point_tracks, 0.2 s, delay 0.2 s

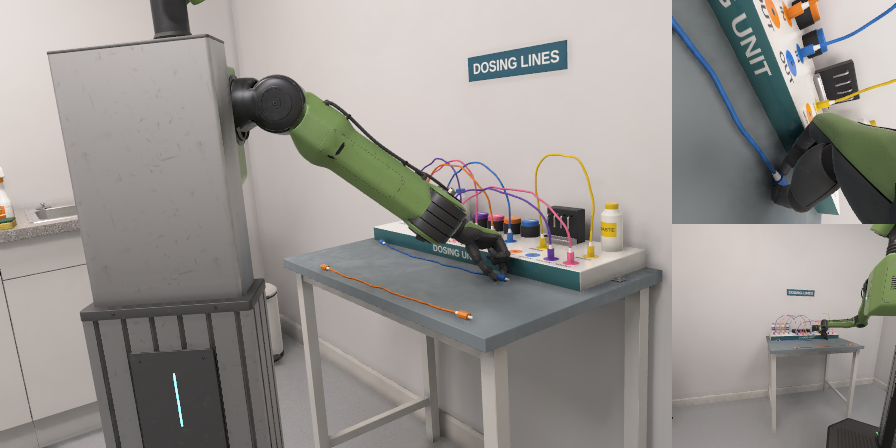R 378 118 1316, 38 87 -31, 85 -20 49, 5, tips 13 33 124, 15 62 125, 7 44 74, -10 40 66. Base. Camera 1220, -9 -98 -19
0: (473.2, 228.6, 1.354)
1: (493.0, 274.7, 1.310)
2: (500.7, 272.0, 1.323)
3: (0.013, 0.033, 0.124)
4: (0.015, 0.062, 0.125)
5: (0.007, 0.044, 0.074)
6: (-0.010, 0.040, 0.066)
base: (0.000, 0.000, 0.000)

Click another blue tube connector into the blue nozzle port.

0: (473.6, 229.1, 1.353)
1: (494.2, 275.0, 1.311)
2: (500.4, 272.8, 1.321)
3: (0.015, 0.040, 0.123)
4: (0.016, 0.056, 0.124)
5: (0.006, 0.044, 0.074)
